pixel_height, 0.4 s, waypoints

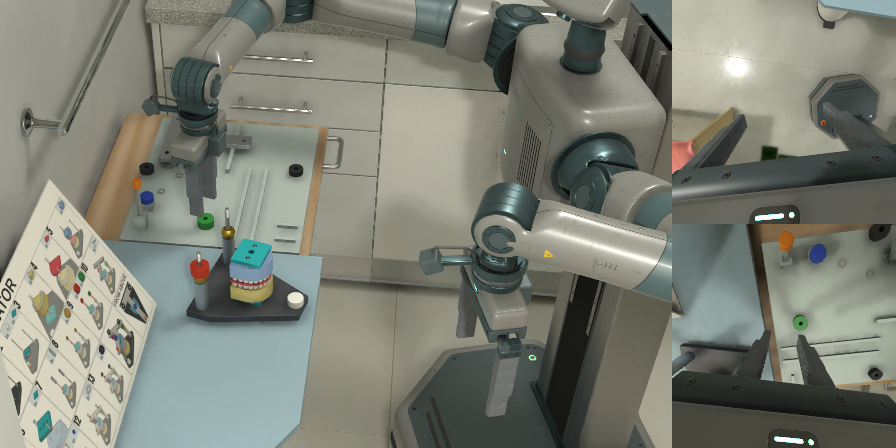R -206 1242 1503, 0 100 0, 34 0 94, 44. L 224 1065 954, 0 100 0, -19 0 98, 128. Base. Camera 1319, 2 65 76, 100 -3 0

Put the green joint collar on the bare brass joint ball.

R204208025500500500500 L480366254500500500500 B500500500
